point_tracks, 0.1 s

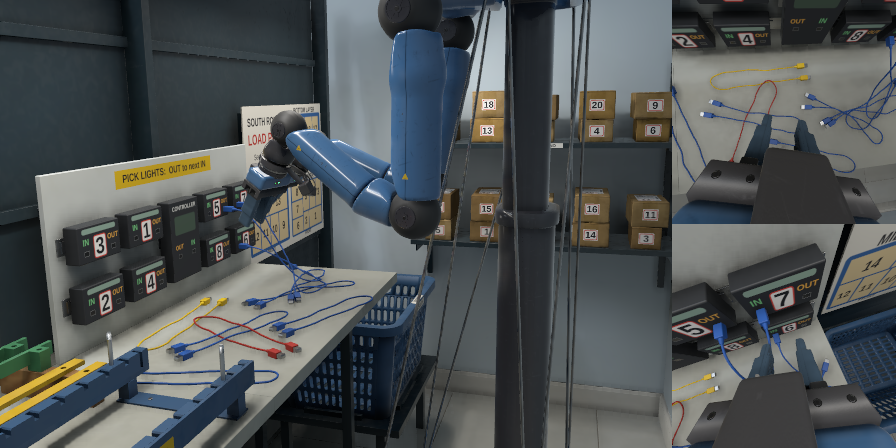R -193 -69 1842, -61 65 46, 48 -17 86, 34. L -183 -14 1439, -39 81 44, 57 -17 81, 34. Base. Camera 495, -3 -98 -19
0: (290.7, 169.3, 1.786)
1: (260.6, 199.9, 1.818)
2: (271.5, 197.2, 1.865)
10: (270.4, 170.6, 1.386)
11: (259.7, 214.8, 1.461)
12: (243.1, 218.8, 1.417)
base: (0.000, 0.000, 0.000)

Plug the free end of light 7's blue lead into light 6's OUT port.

0: (299.7, 180.3, 1.792)
1: (271.8, 210.7, 1.836)
2: (284.6, 208.0, 1.878)
10: (270.3, 170.6, 1.386)
11: (259.6, 214.8, 1.461)
12: (243.0, 218.8, 1.417)
